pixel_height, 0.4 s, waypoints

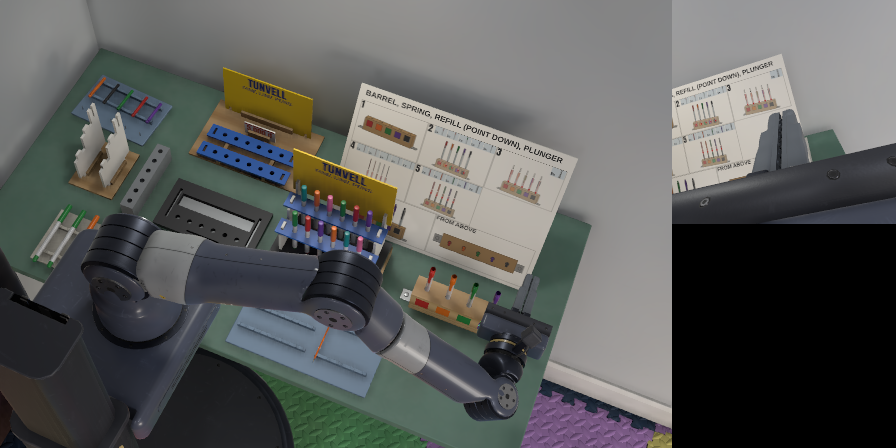R 390 1456 746, 38 1 92, 92 0 -38, 1. Base. Camera 1689, 3 86 51, 100 -4 0

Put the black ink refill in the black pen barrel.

R522298174500500500499 B500500500
